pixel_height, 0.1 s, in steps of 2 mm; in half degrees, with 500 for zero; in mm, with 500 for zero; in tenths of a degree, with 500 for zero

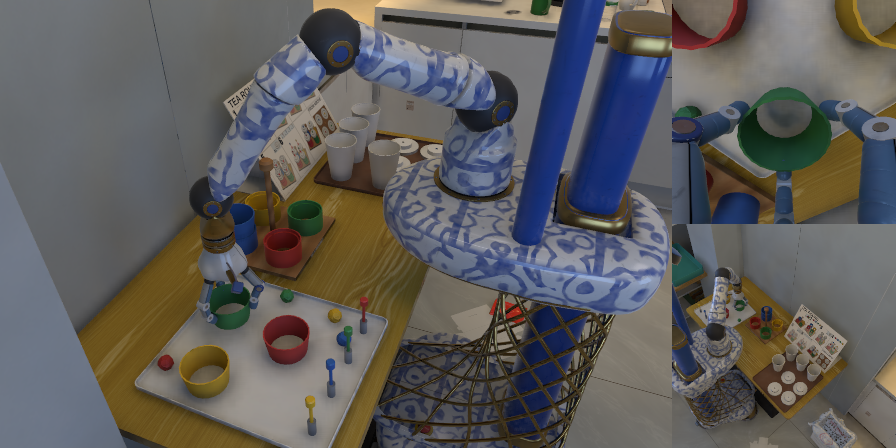R -224 771 773, -1 100 0, -100 -1 5, 79, tips 0 -46 146, 41 23 146, -42 24 146. Base. Camera 1558, -1 60 80, 100 1 0

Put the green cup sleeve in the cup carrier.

R238290403500500500485t500508499i490495498m511494498
